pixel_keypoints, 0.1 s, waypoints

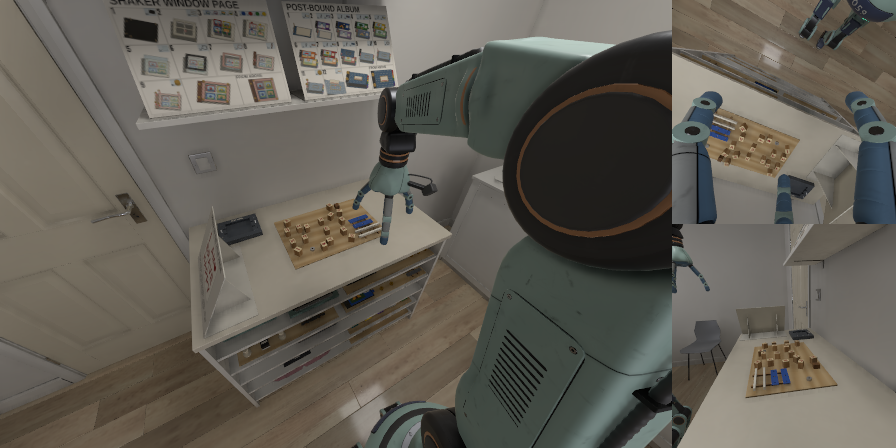R 120 -18 573, 0 76 65, -92 25 -29, 142, tips 0 -82 147, 71 41 147, -71 41 147. Base. Camera 722, 0 -76 -65

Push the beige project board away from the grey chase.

R553424503571476502517499503 B500500500
